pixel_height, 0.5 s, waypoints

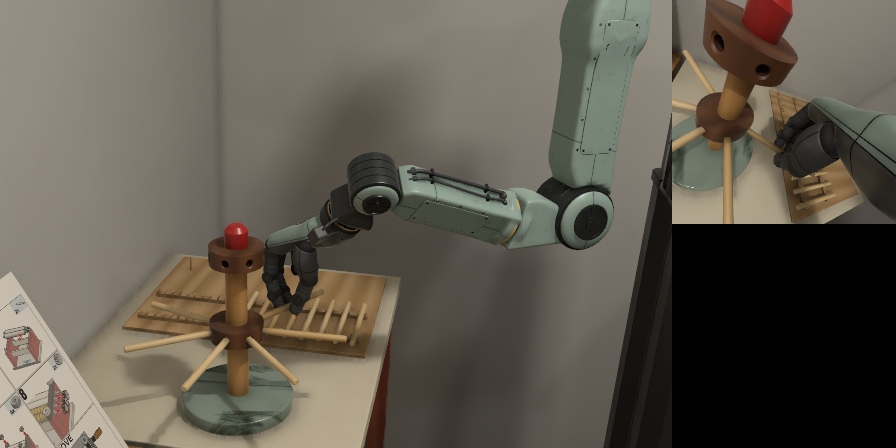R -52 575 1130, -5 100 1, -75 -5 66, 5, tips 19 45 148, 30 69 150, 8 68 149, -14 51 68. Camera 712, 1 36 93, 100 -3 0

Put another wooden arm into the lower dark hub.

R279306136502500500495t502517494i499491497m500493497r500499500
